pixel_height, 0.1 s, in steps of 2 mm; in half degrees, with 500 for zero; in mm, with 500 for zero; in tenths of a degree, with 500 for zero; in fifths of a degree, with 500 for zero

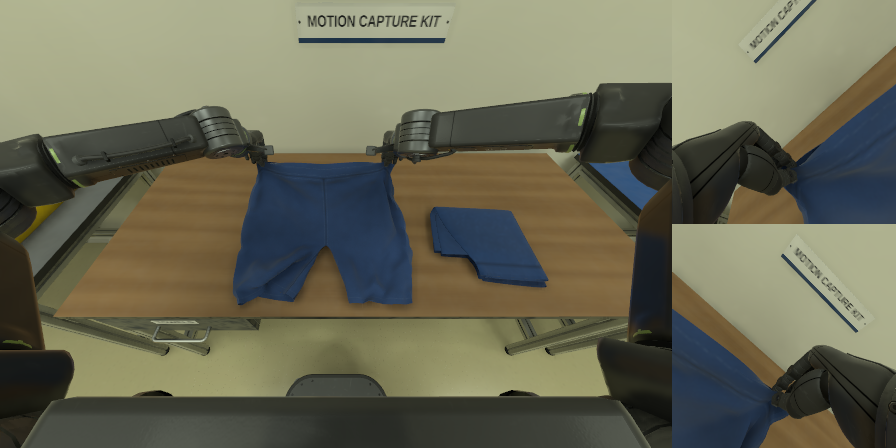R 132 360 494, 0 98 22, 0 -22 98, 0, tips 12 34 104, 18 42 106, 2 40 105, -10 38 102, -24 40 92. L -193 360 494, 0 98 21, 0 21 -98, 0, tips 13 -33 104, 19 -44 106, 4 -41 106, -11 -38 103, -24 -40 92. Base. Head 0 52. Camera 1440, 0 79 62, 100 0 0

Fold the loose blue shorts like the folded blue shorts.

R386143562505500499501t505530483i497481491m503491495r500500500l500500500 L256143562505500500500t504469484i497520490m500511494r500500500l500500500 E500500
